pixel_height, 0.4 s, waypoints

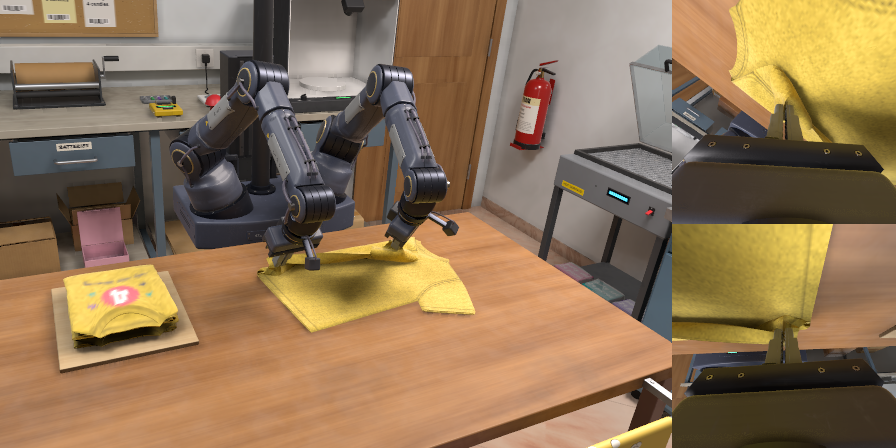R -79 631 1161, -30 82 49, -86 0 -52, 3. L 184 613 1245, -11 84 53, -54 39 -74, 3. Base. Camera 672, 3 42 91, 100 -7 0

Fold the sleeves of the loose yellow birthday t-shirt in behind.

R279262036505500503497 L397248046503500501497
